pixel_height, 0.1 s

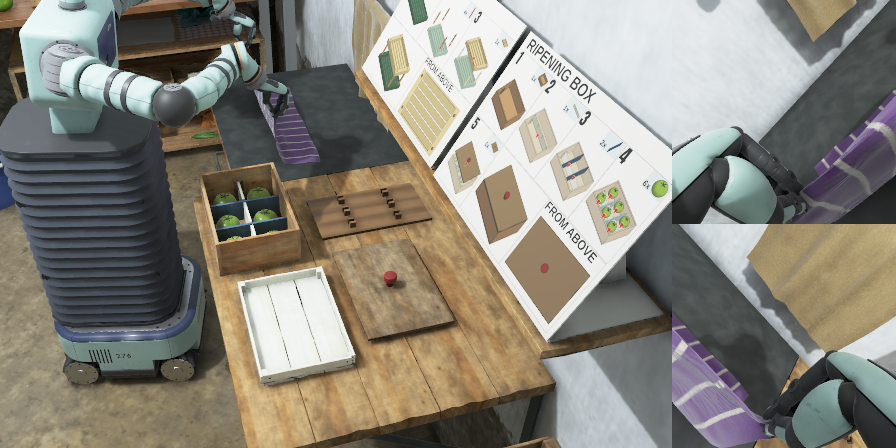R -157 976 1672, 1 100 0, 96 -1 27, 0, tips 12 30 104, 17 35 103, 4 35 104. L -277 977 2084, 1 100 0, -96 1 -29, 0, tips 13 -27 103, 18 -37 104, 4 -36 104. Base. Camera 1149, 0 63 78, 100 0 0

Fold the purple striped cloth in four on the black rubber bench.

R270120151500500500500t507535478i496478484m501490493 L240052150500500500500t506464479i495524483m501512492
